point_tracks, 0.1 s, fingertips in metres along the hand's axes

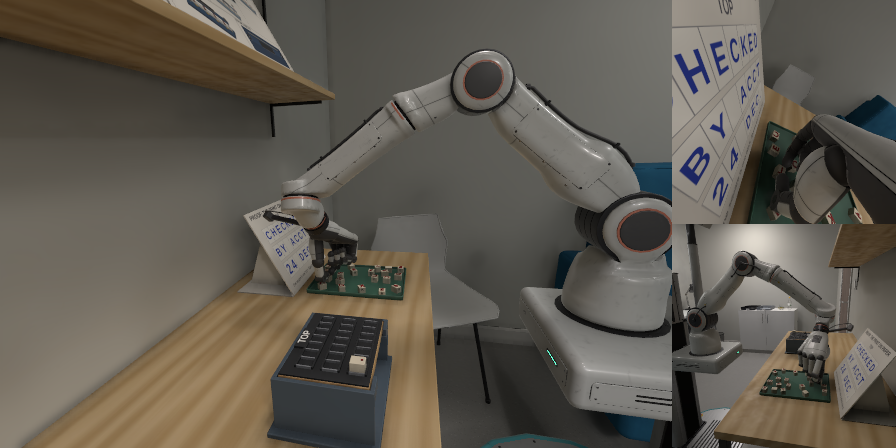R -17 151 930, 6 96 28, 49 -27 83, 3, tips 24 48 154, 25 84 157, 9 62 95, -14 58 85, -30 57 77. Base. Camera 379, -3 -97 -24
0: (326.3, 236.2, 0.896)
1: (326.9, 278.3, 0.921)
2: (331.1, 274.9, 0.940)
3 thumb: (0.024, 0.048, 0.154)
4 index: (0.025, 0.084, 0.157)
5 middle: (0.009, 0.062, 0.095)
6 ring: (-0.014, 0.058, 0.085)
7 little: (-0.030, 0.057, 0.077)
base: (0.000, 0.000, 0.000)

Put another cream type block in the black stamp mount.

0: (326.2, 235.7, 0.896)
1: (327.2, 277.6, 0.921)
2: (330.8, 274.7, 0.938)
3 thumb: (0.024, 0.052, 0.153)
4 index: (0.026, 0.080, 0.155)
5 middle: (0.009, 0.063, 0.093)
6 ring: (-0.014, 0.059, 0.082)
7 little: (-0.030, 0.058, 0.076)
